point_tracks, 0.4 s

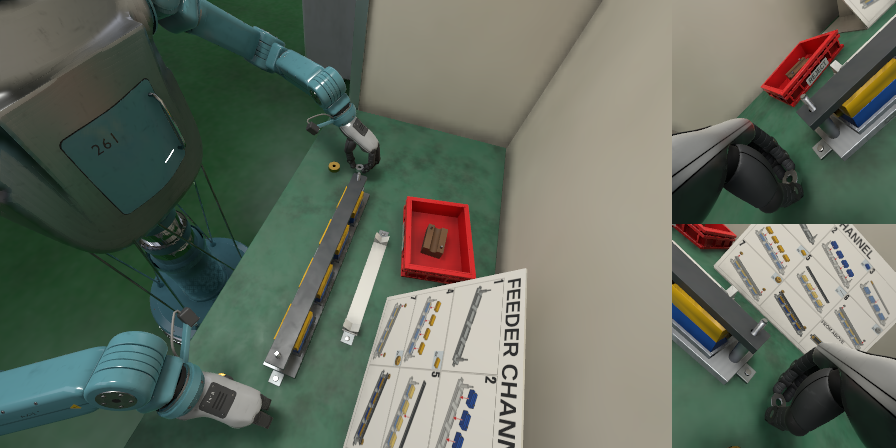R -147 302 512, -2 55 83, 94 31 -18, 18, tips 15 30 124, 21 63 125, 4 64 125. L 65 -158 827, -3 55 83, -93 -31 17, 17, tips 15 -30 124, 21 -61 125, 4 -61 126. Base. Camera 634, 3 -56 -83
0: (228.9, 396.1, 0.412)
1: (238.0, 397.2, 0.515)
2: (257.9, 406.4, 0.509)
3: (0.015, 0.030, 0.124)
4: (0.021, 0.063, 0.125)
5: (0.004, 0.064, 0.125)
10: (363.6, 129.6, 0.727)
11: (352.5, 163.3, 0.830)
12: (365.2, 167.1, 0.824)
13: (0.015, -0.030, 0.124)
14: (0.021, -0.061, 0.125)
15: (0.004, -0.061, 0.126)
base: (0.000, 0.000, 0.000)

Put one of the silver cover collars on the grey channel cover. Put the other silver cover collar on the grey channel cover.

0: (240.2, 359.8, 0.377)
1: (251.8, 370.5, 0.479)
2: (264.5, 376.3, 0.475)
3: (0.016, 0.035, 0.123)
4: (0.021, 0.059, 0.125)
5: (0.004, 0.062, 0.125)
10: (364.8, 118.5, 0.648)
11: (355.3, 158.0, 0.750)
12: (363.6, 160.5, 0.747)
13: (0.016, -0.037, 0.123)
14: (0.020, -0.057, 0.124)
15: (0.004, -0.058, 0.125)
